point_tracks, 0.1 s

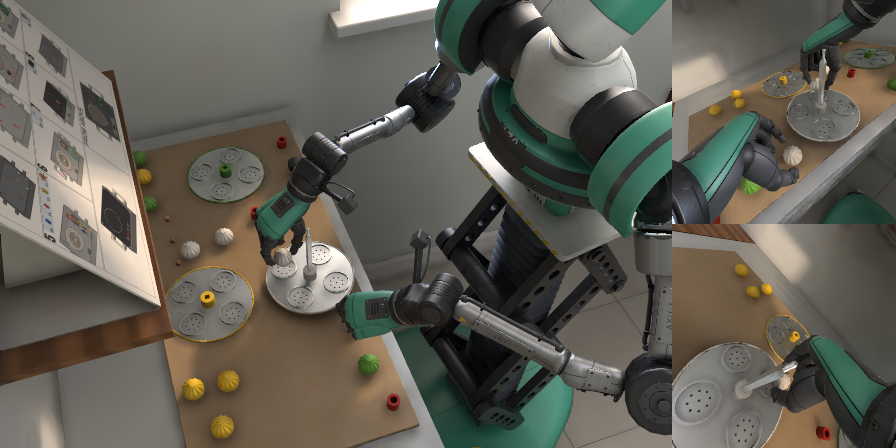R -100 58 1355, -1 65 76, -83 42 -36, 17, tips 15 24 124, 15 70 125, 6 43 68, -10 41 61, -22 40 55. L 47 157 1281, -3 27 96, 100 -5 5, 27, tips 15 -18 125, 15 -76 125, 7 -44 74, -10 -40 66, -21 -39 59. Base. Camera 1152, 0 -64 -77
0: (278.5, 211.5, 1.263)
1: (290.2, 249.4, 1.362)
2: (273.1, 258.0, 1.348)
3: (0.015, 0.024, 0.124)
4: (0.015, 0.070, 0.125)
5: (0.006, 0.043, 0.068)
6: (-0.010, 0.041, 0.061)
7: (-0.022, 0.040, 0.055)
10: (366.7, 300.1, 1.165)
11: (374.9, 310.5, 1.282)
12: (348.3, 311.9, 1.280)
13: (0.015, -0.018, 0.125)
14: (0.015, -0.076, 0.125)
15: (0.007, -0.044, 0.074)
16: (-0.010, -0.040, 0.066)
17: (-0.021, -0.039, 0.059)
base: (0.000, 0.000, 0.000)

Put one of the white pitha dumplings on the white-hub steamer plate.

0: (278.3, 213.7, 1.270)
1: (286.5, 253.0, 1.365)
2: (276.2, 258.2, 1.357)
3: (0.015, 0.028, 0.124)
4: (0.016, 0.067, 0.124)
5: (0.006, 0.043, 0.069)
7: (-0.021, 0.040, 0.055)
10: (362.7, 302.6, 1.174)
11: (371.2, 312.8, 1.291)
12: (344.9, 314.1, 1.289)
13: (0.015, -0.017, 0.125)
17: (-0.021, -0.040, 0.059)
